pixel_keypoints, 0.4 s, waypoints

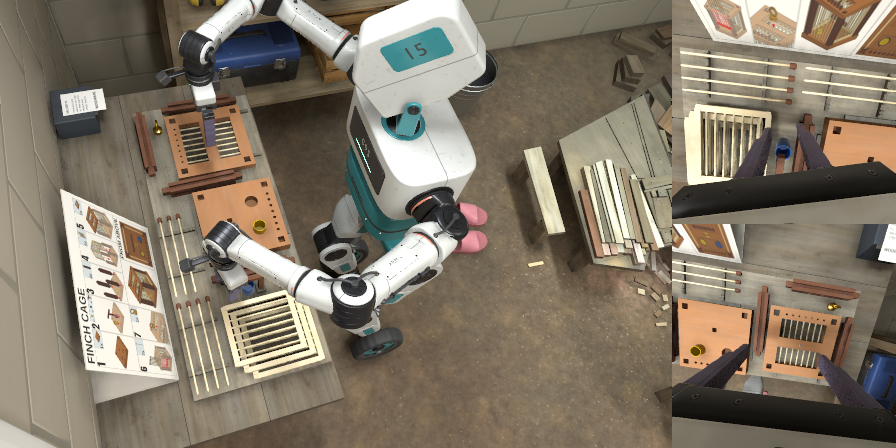R -339 -266 1540, -12 47 87, -32 -85 41, 128. L -267 154 1461, -13 47 87, -55 -77 34, 46. Base. Camera 2328, 12 -47 -87

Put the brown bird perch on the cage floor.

R365299500 L389557489384572489397604489 B500500500
